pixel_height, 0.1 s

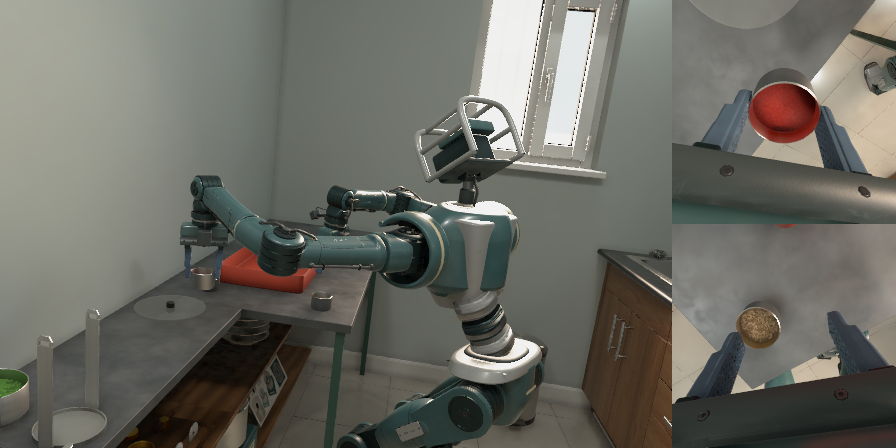R 16 429 1502, -9 99 6, 48 -1 88, 78. L -286 403 1246, 0 100 -1, 98 0 20, 59. Base. Camera 545, 2 20 98, 100 -10 0

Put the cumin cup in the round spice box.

R322274099494499490500 L214266145501500500492 B500500500
